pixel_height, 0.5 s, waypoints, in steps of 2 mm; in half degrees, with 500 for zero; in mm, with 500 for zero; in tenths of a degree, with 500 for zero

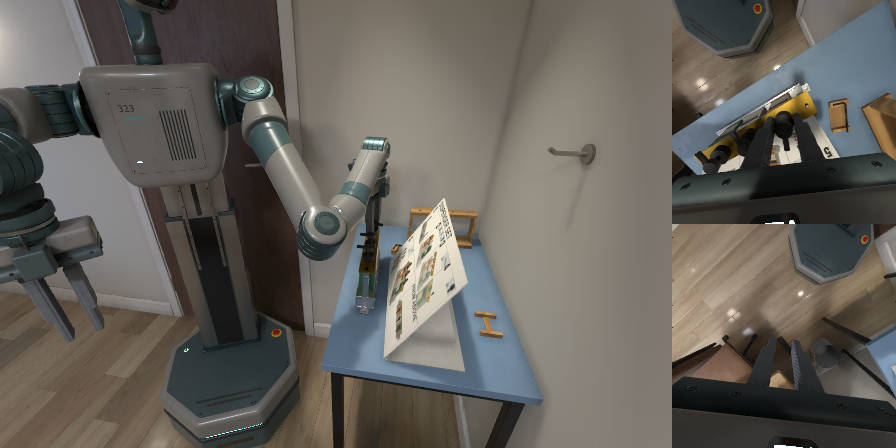R -396 364 347, 0 100 0, 82 -1 57, 26. L 113 506 889, 1 100 -1, 55 0 84, 32. Base. Camera 1431, -1 48 88, 100 1 0

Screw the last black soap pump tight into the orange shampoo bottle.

R082325533 L372228461502608499468 B500500500
